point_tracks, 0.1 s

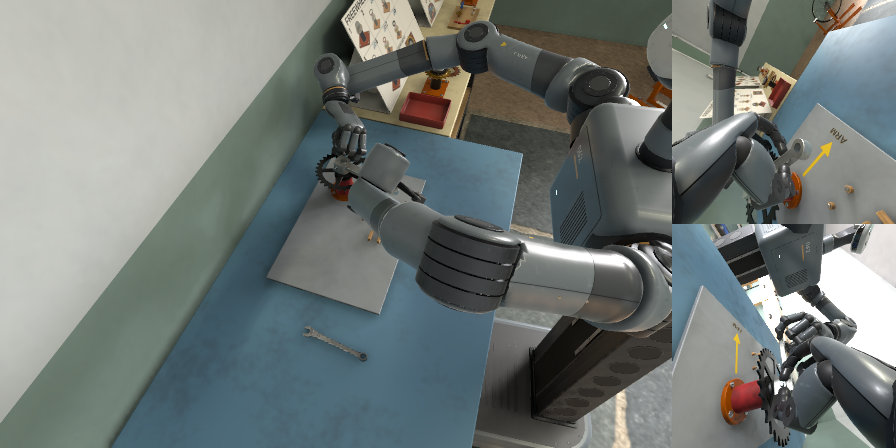R 20 -152 1060, -22 94 25, 58 33 -75, 1, tips 18 33 106, 25 57 109, 6 44 69, -13 41 61. L 97 -94 1012, -25 42 87, -41 77 -49, 4, tips 17 -31 107, 25 -59 109, 6 -45 63, -14 -43 56. Camera 1682, -3 -61 -79
0: (354.7, 109.0, 1.031)
1: (340.6, 158.6, 1.068)
2: (345.8, 160.5, 1.052)
3: (0.018, 0.033, 0.106)
4: (0.025, 0.057, 0.109)
5: (0.006, 0.044, 0.069)
6: (-0.013, 0.041, 0.061)
10: (396.9, 152.4, 0.907)
11: (375.4, 185.5, 1.006)
12: (379.2, 177.9, 1.018)
13: (0.017, -0.031, 0.107)
14: (0.025, -0.059, 0.109)
15: (0.006, -0.045, 0.063)
16: (-0.014, -0.043, 0.056)

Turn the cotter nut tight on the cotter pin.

0: (368.3, 114.9, 1.014)
1: (340.1, 157.1, 1.064)
2: (346.5, 162.3, 1.053)
3: (0.017, 0.030, 0.107)
4: (0.025, 0.058, 0.110)
10: (396.5, 153.0, 0.908)
11: (375.3, 185.4, 1.008)
12: (378.4, 179.1, 1.017)
13: (0.020, -0.040, 0.104)
14: (0.024, -0.048, 0.103)
16: (-0.013, -0.043, 0.056)
